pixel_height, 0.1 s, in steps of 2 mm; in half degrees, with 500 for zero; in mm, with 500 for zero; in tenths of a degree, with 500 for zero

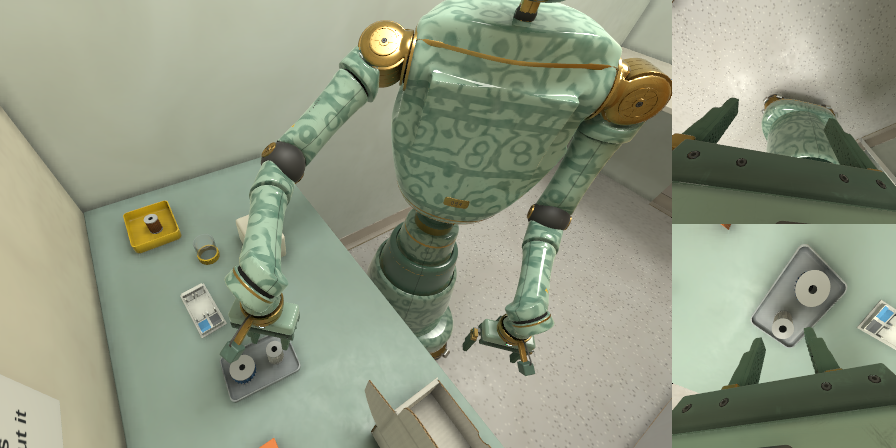R -95 634 255, 0 100 -2, -98 0 20, 50. L 444 837 316, 0 100 0, -97 0 24, 110. Base. Camera 1554, 4 75 66, 100 -5 0

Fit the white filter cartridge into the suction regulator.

R272343450504491499500 L489350359 B500500500
